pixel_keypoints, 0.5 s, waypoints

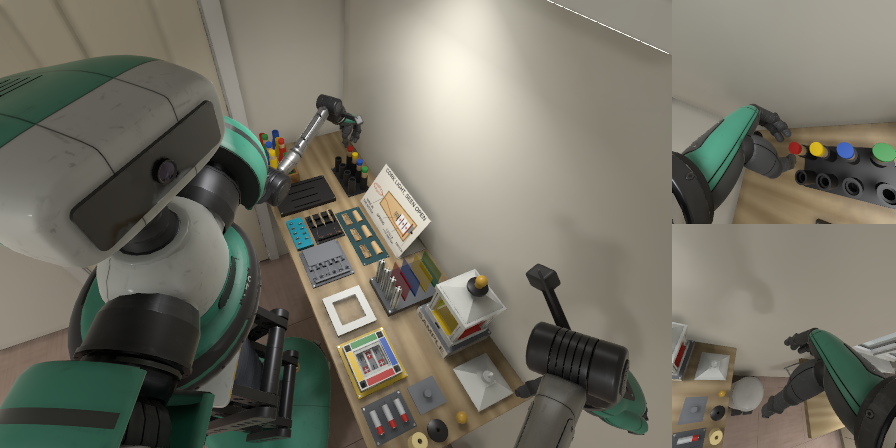R 323 237 465, -1 62 78, 100 3 -1, 96, tips 15 -12 123, 21 106 124, 4 106 125, -13 107 122, -28 104 102. L 52 -303 1222, -1 63 78, -60 62 -51, 27, tips 14 -26 124, 23 -68 126, 6 -68 125, -10 -40 66, -22 -39 60. Base. Camera 894, 1 -62 -78

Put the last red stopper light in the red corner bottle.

R786714500 L514343518510388519516380514t501496500i500506499m500504500r500500500l501499499 B500500500
